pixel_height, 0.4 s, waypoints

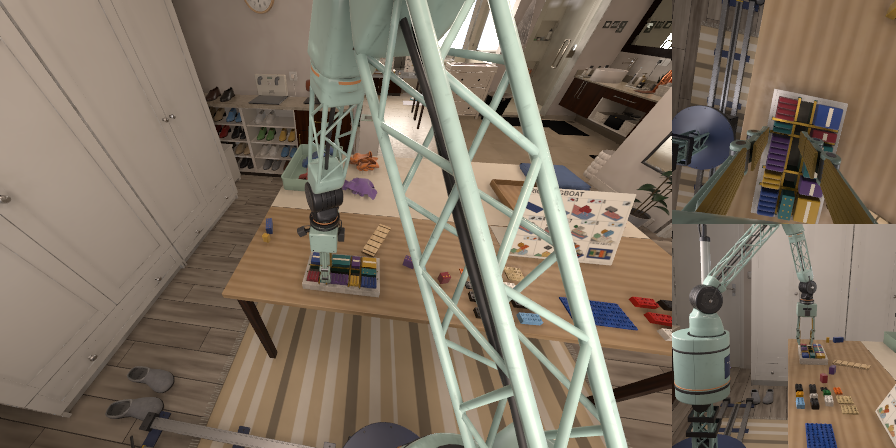R -34 695 513, 0 100 0, 7 0 100, 60. Base. Camera 783, 0 67 74, 100 0 0

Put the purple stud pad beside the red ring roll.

R363260090499450500500 B500500500
